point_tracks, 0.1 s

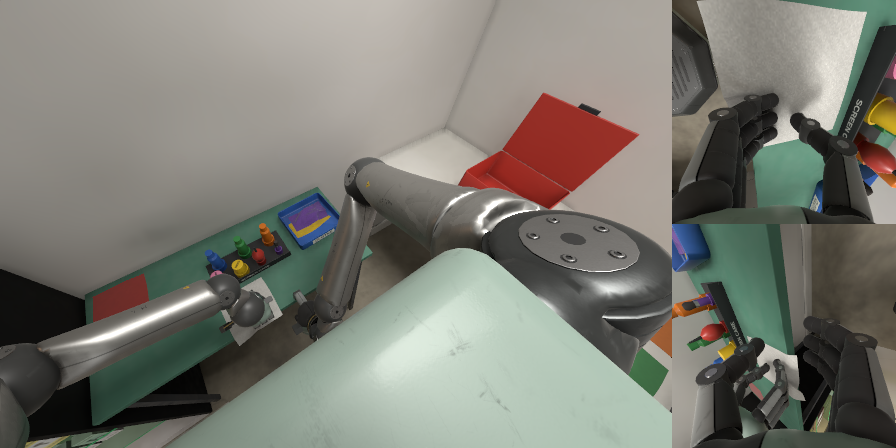R -112 258 761, -42 0 91, 36 92 17, 45, tips 0 -32 145, 23 31 147, 0 31 147, -23 31 147. L -248 268 773, -19 31 93, -51 -84 18, 14, tips 0 16 145, 23 -15 147, 0 -15 147, -23 -14 147. Base. Camera 809, 0 -58 -82
0: (312.5, 318.5, 0.652)
1: (295.6, 295.8, 0.755)
2: (303.5, 313.6, 0.766)
3: (0.000, -0.032, 0.145)
4: (0.023, 0.031, 0.147)
5: (0.000, 0.031, 0.147)
6: (-0.023, 0.031, 0.147)
10: (252.8, 307.2, 0.661)
11: (255.3, 301.8, 0.776)
12: (260.1, 311.3, 0.770)
13: (0.000, 0.016, 0.145)
14: (0.023, -0.015, 0.147)
15: (0.000, -0.015, 0.147)
16: (-0.023, -0.014, 0.147)
base: (0.000, 0.000, 0.000)

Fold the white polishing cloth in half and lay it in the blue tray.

0: (312.5, 318.4, 0.652)
1: (295.6, 295.6, 0.755)
2: (303.6, 313.6, 0.767)
3: (0.000, -0.033, 0.145)
10: (258.0, 304.6, 0.667)
11: (259.6, 299.1, 0.783)
12: (264.8, 309.4, 0.776)
13: (0.000, 0.017, 0.145)
14: (0.023, -0.017, 0.147)
15: (0.000, -0.018, 0.148)
16: (-0.023, -0.017, 0.148)
